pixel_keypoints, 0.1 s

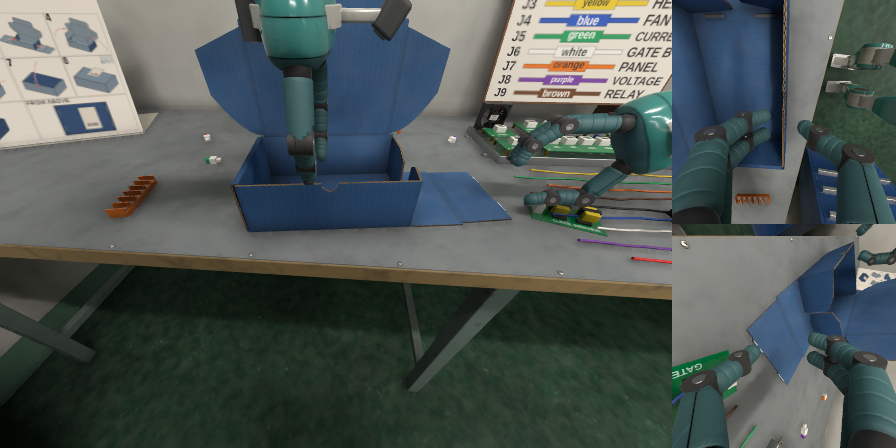R 275 -66 317, -78 33 53, -53 -80 -29, 52, tips 0 -35 145, 12 34 146, -12 34 146. L -29 -73 249, 0 70 71, 1 71 -70, 29, tips 0 24 145, 12 -23 147, -12 -23 146. Base. Head 0 42. Camera 1024, 0 -74 -67

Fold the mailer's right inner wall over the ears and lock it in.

R823359498698458498684397502t500500500i500500500m500500500 L465226559475442546476410530t500498500i500501500m500502499 B500500500 E500500
